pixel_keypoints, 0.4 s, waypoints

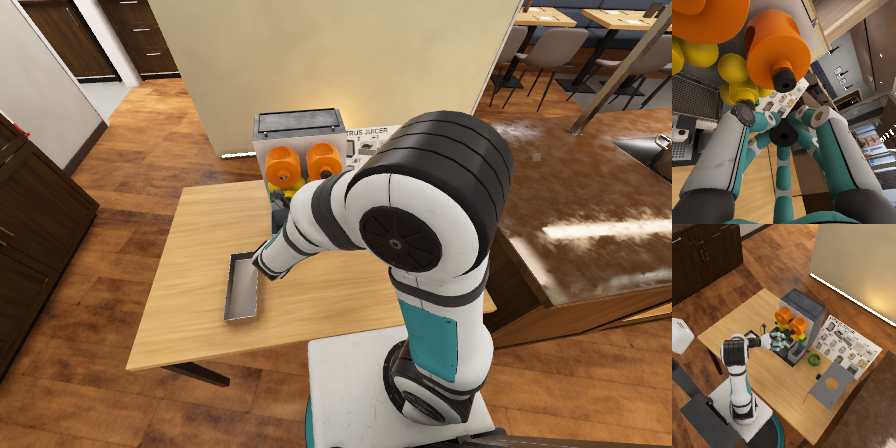R -24 -68 708, 43 -57 70, 90 36 -26, 27, tips 0 -21 146, 20 -6 146, 13 18 145, -13 17 146, -21 -7 146. Base. Head -9 52. Camera 823, 0 -62 -78

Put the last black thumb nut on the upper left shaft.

R457512478465465477476464478t500517490i476507484m483481484r517479483l526508483 B500500500
